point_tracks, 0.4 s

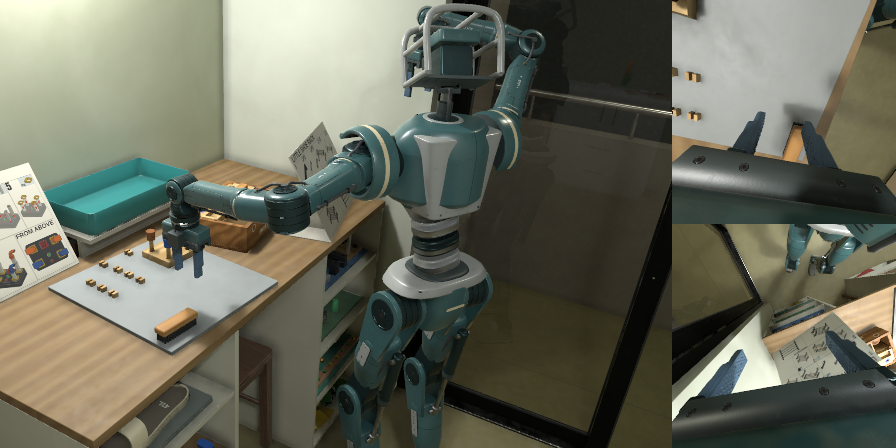R 249 -405 1814, -8 90 43, -61 30 -74, 110. L -356 107 1450, -6 89 45, 86 27 -43, 52. Base. Camera 869, 7 -90 -43
0: (422.9, 48.2, 1.763)
1: (428.0, 86.1, 1.862)
2: (406.1, 91.8, 1.766)
10: (184.7, 223.1, 1.396)
11: (198.8, 272.0, 1.435)
12: (176.4, 262.9, 1.466)
base: (0.000, 0.000, 0.000)

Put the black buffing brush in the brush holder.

0: (422.9, 48.1, 1.762)
1: (428.0, 86.0, 1.861)
2: (406.1, 91.8, 1.766)
10: (174.2, 249.6, 1.331)
11: (187.8, 301.0, 1.366)
12: (165.4, 290.4, 1.399)
